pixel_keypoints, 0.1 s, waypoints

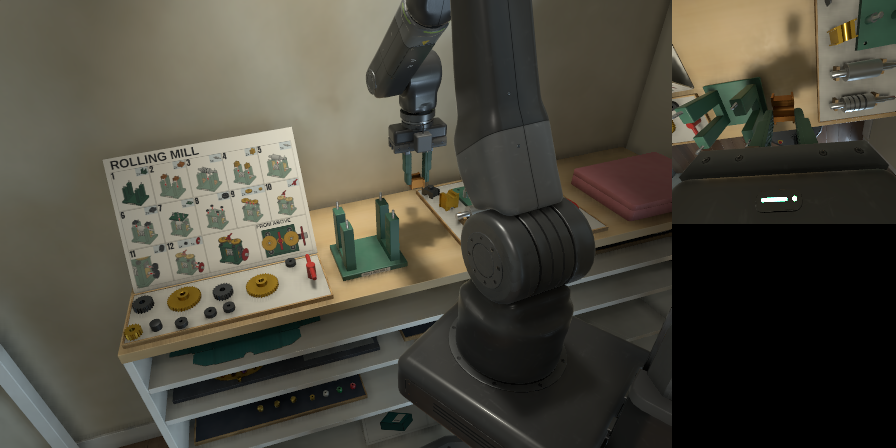R 177 -103 952, 9 83 55, 98 -17 10, 29. Camera 629, -9 -83 -55

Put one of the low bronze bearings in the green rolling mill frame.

R540358459536440464546439460
